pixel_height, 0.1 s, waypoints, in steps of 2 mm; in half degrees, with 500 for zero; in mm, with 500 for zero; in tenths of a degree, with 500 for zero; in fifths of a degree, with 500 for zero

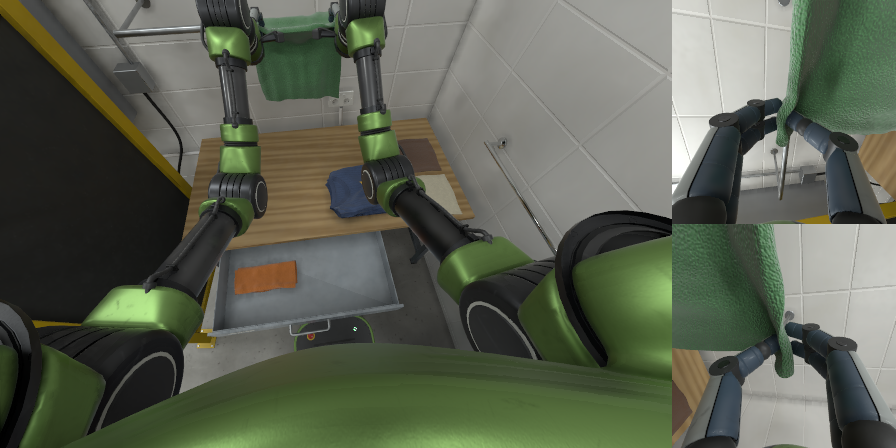R 0 289 781, -23 17 96, -3 -99 17, 2, tips 0 -8 143, 12 9 146, -12 11 146. L -211 290 751, -3 17 98, 2 99 -17, 0, tips 0 8 143, 12 -10 146, -12 -10 145. Base. Head -8 62. Camera 1749, 0 88 47, 100 0 0

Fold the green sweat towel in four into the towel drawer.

R335023729499500500499t500510495i500489496m500490496 L257029728499500500499t500491495i500510496m500509497 B454497498
